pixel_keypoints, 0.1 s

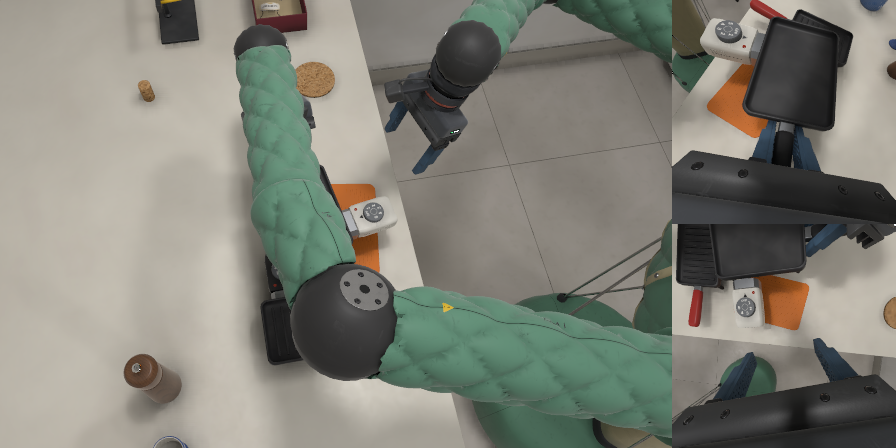R 117 -130 979, -31 51 80, -48 -82 32, 79. L -80 -92 1029, 17 84 52, -93 31 -19, 22. Camera 1017, 4 -40 -92

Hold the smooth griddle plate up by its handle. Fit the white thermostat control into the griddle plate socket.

R623279505605388504574321504 L463317515469416511480413506
